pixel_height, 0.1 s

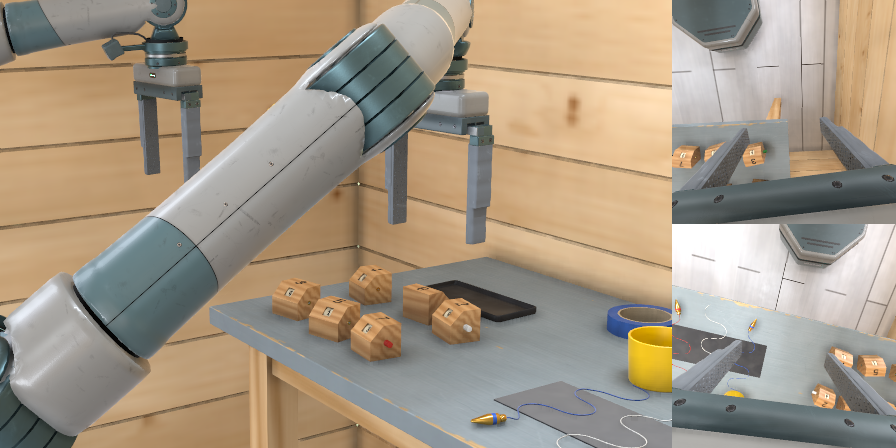R 123 304 1347, 0 100 0, -63 0 78, 128. L -256 307 1722, 2 100 1, -63 0 78, 110. Camera 539, 0 22 98, 100 0 0

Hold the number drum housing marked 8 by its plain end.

R434222234500500500500 L213184212505500494491
